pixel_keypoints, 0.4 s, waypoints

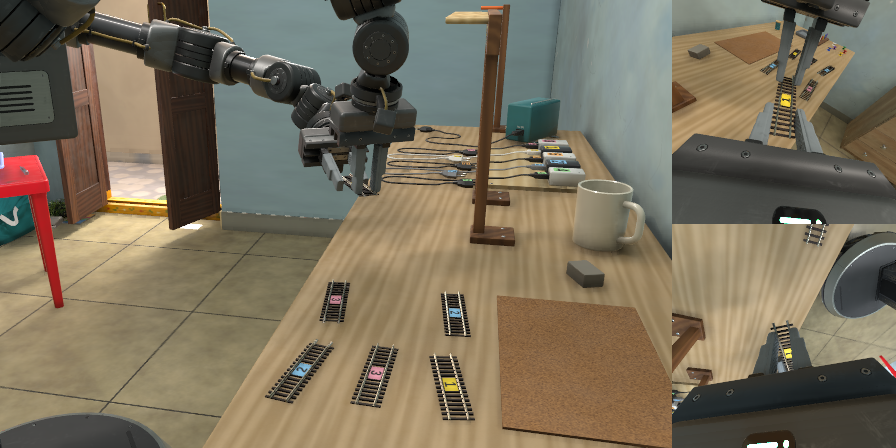R 44 -60 942, -7 85 53, -95 11 -30, 18. L 23 -68 1012, 28 65 -71, -95 10 -28, 30. Camera 376, 0 -94 -33

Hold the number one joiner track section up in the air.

R536322501544435502513439499 L493370500508434504519432496
